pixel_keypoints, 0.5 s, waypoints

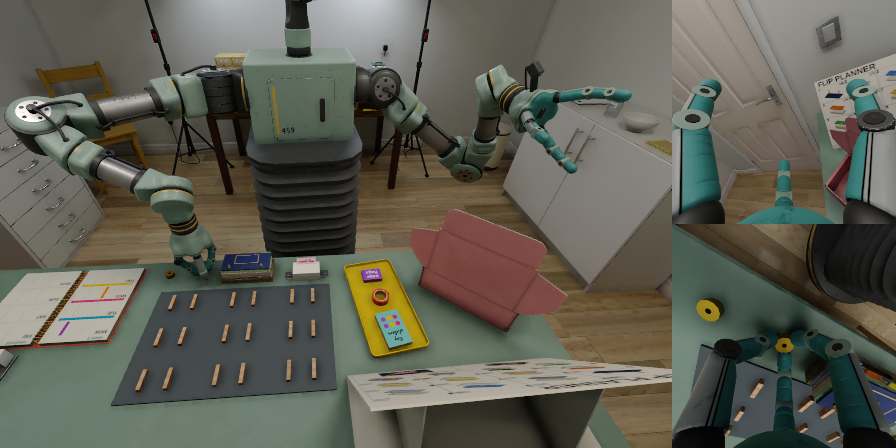R -350 122 808, -1 77 64, 100 -2 4, 17, tips 0 -17 147, 15 8 146, -13 8 147. L 439 -161 561, 29 67 -69, -95 12 -28, 142, tips 0 82 147, 71 -41 147, -71 -41 147. Base. Camera 627, 1 -77 -64

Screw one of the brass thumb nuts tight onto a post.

R345481431356538437366537438t500506497i493497496m508494496 L691326500 B500500500
